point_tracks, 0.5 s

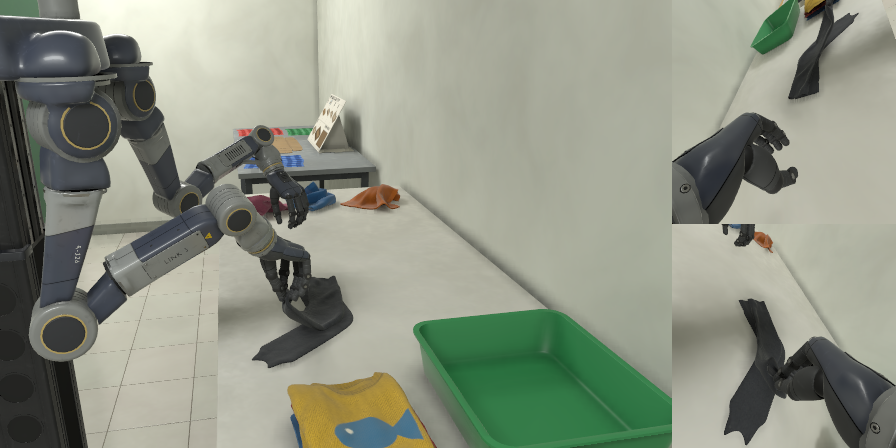R -99 130 1093, 6 93 37, 61 -32 72, 0, tips 14 41 125, 21 48 125, 3 51 127, -12 47 122, -28 49 109. L -137 -6 1563, 1 95 31, -73 -20 66, 35, tips 15 -22 124, 21 -72 125, 4 -72 125, -13 -73 121, -27 -75 109. Base. Camera 1377, -1 -95 -31
0: (276.8, 233.0, 1.050)
1: (279.4, 293.4, 1.086)
2: (286.5, 289.1, 1.101)
3: (0.014, 0.041, 0.125)
4: (0.021, 0.048, 0.125)
5: (0.003, 0.051, 0.127)
6: (-0.012, 0.047, 0.122)
7: (-0.028, 0.049, 0.109)
10: (282.8, 177.7, 1.526)
11: (278.0, 218.7, 1.582)
12: (291.5, 222.8, 1.545)
13: (0.015, -0.022, 0.124)
14: (0.021, -0.072, 0.125)
15: (0.004, -0.072, 0.125)
16: (-0.013, -0.073, 0.121)
17: (-0.027, -0.075, 0.109)
base: (0.000, 0.000, 0.000)

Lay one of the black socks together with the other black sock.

0: (275.2, 239.7, 1.048)
1: (277.8, 299.9, 1.085)
2: (284.9, 295.5, 1.099)
3: (0.017, 0.061, 0.118)
4: (0.020, 0.039, 0.121)
5: (0.004, 0.042, 0.123)
10: (284.6, 177.7, 1.509)
11: (281.7, 219.6, 1.560)
12: (291.2, 222.8, 1.533)
13: (0.015, -0.032, 0.124)
14: (0.021, -0.062, 0.125)
15: (0.004, -0.067, 0.125)
16: (-0.013, -0.063, 0.121)
17: (-0.027, -0.065, 0.109)
